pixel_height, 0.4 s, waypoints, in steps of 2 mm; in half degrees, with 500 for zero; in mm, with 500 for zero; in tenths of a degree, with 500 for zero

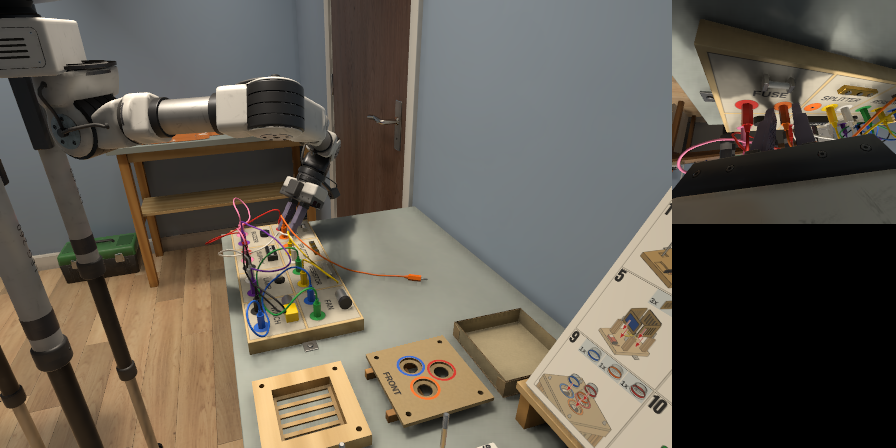R -130 440 917, -43 78 -45, 73 0 -69, 23. Base. Camera 1285, -1 43 90, 100 3 0

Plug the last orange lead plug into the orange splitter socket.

R300190472523525472500 B500500500
